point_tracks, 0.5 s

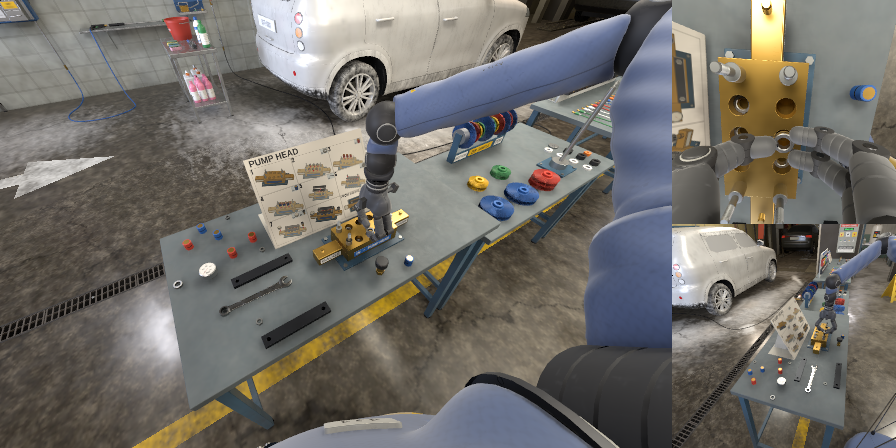R 110 21 832, 0 69 73, 52 62 -59, 14, tips 0 -20 159, 15 16 160, -15 16 161. Base. Head -15 46. Camera 696, 0 -69 -72
0: (373.3, 201.7, 0.745)
1: (366.2, 226.2, 0.842)
2: (372.4, 232.9, 0.822)
3: (0.000, -0.020, 0.159)
4: (0.015, 0.016, 0.160)
5: (-0.015, 0.016, 0.161)
base: (0.000, 0.000, 0.000)
head: (-0.261, 0.805)

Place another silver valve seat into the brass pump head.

0: (372.5, 203.0, 0.747)
1: (366.7, 228.7, 0.840)
2: (370.4, 232.6, 0.828)
3: (0.000, -0.010, 0.154)
4: (0.015, 0.008, 0.156)
5: (-0.015, 0.007, 0.156)
